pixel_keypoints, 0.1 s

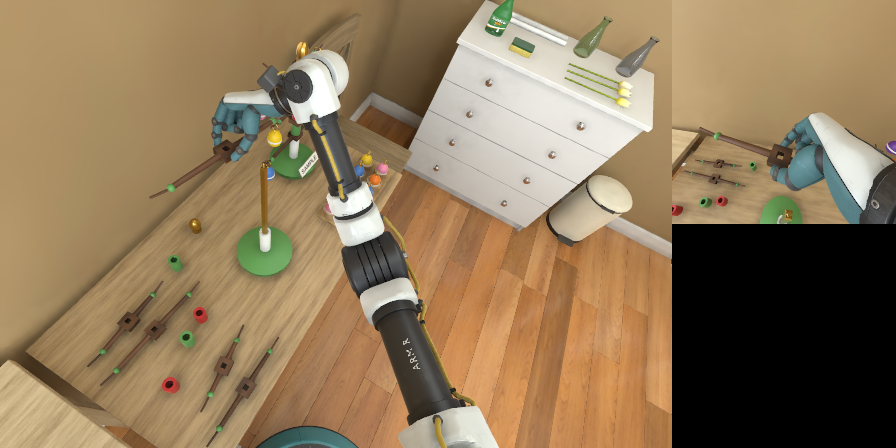R -200 -141 654, -47 77 44, -77 -59 22, 17, tips 15 25 125, 15 69 125, 6 45 62, -10 43 56, -22 42 51. Base. Camera 904, 16 -51 -84

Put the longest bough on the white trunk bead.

R423287501405384503395374498t501512498i502490498m500499501r500500500l500500500 B500500500
